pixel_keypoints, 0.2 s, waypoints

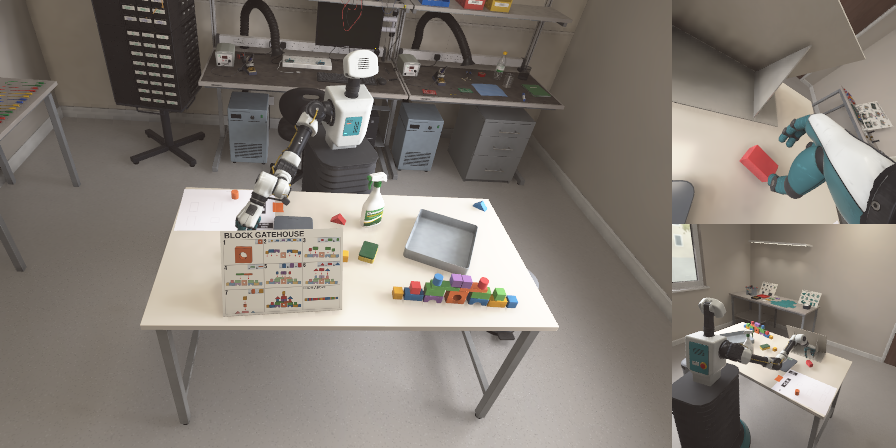R -338 50 1702, -25 75 61, -34 52 -78, 51, tips 15 14 124, 23 79 125, 6 79 125, -10 40 66, -21 39 59. Base. Camera 1256, 10 -77 -63

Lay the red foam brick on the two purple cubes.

R411491503416518506403534503t500500500i500500500m500500500r500500500l500500500 B500500500
